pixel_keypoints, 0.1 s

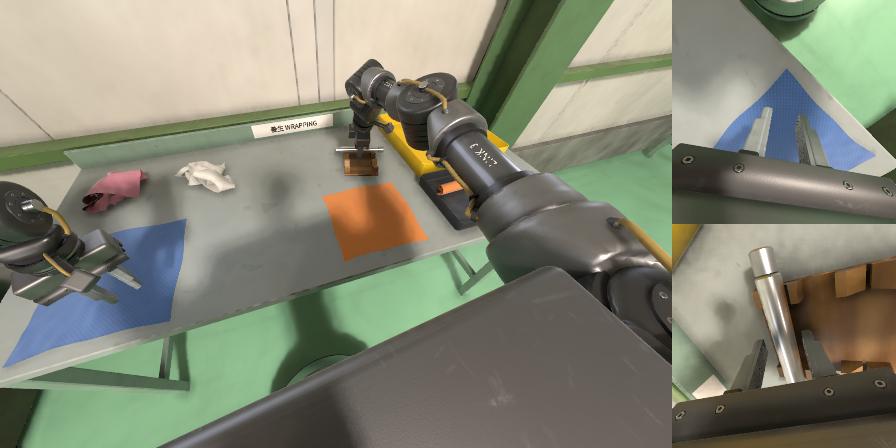R 86 -284 841, 0 28 96, 1 96 -28, 43. L -402 123 420, 0 62 79, -69 57 -45, 30. Base. Head -22 52. Camera 523, 0 -62 -79

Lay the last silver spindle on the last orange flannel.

R526353500521382494522390507 L225548500270612497303581503
